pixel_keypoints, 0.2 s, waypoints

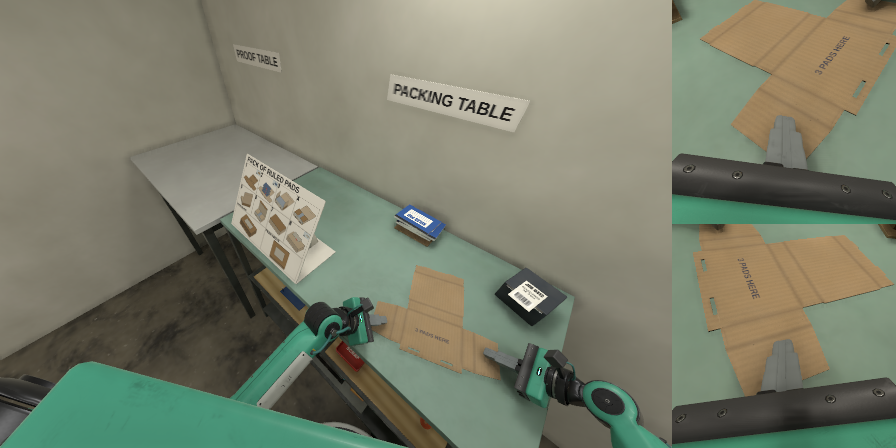R 400 338 619, -54 -1 84, 60 -71 38, 0. L 132 277 686, 78 22 59, 14 85 -51, 0. Base. Camera 1592, 0 -72 -69

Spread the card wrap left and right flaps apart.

R716727475654693478656683479 L514638480546643483545632483 B500500500
